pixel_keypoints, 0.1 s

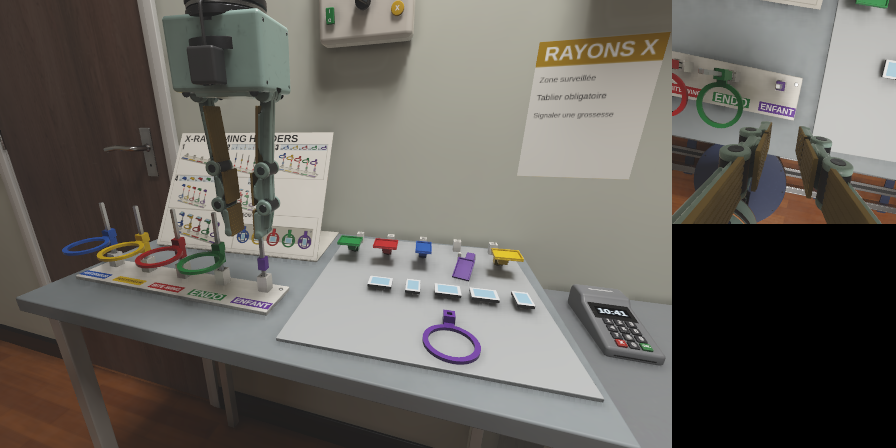R -125 -8 436, 0 94 34, 97 9 -23, 32. Camera 284, -1 -95 -31

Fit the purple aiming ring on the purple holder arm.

R441373500431502496465505495
